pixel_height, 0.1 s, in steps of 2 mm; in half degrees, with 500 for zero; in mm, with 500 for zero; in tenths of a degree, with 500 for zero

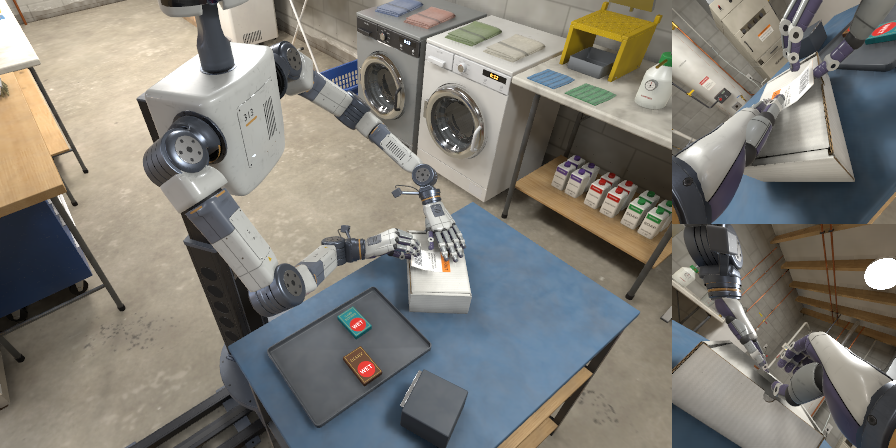R 169 946 888, 83 56 -6, 56 -82 9, 23, tips 15 28 125, 21 65 125, 4 65 126, -12 66 122, -28 68 109. L 253 1017 968, 4 97 -23, -29 23 93, 29, tips 56 -104 74, 27 -142 98, 4 -154 101, -18 -145 97, -40 -123 85. Base. Camera 1860, -3 68 73, 100 5 0

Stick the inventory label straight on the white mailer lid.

R412251456500500500499t500500500i500500500m500500500r500500500l500500500 L433248416505499504485t500500501i499501501m497509510r498505505l500500501
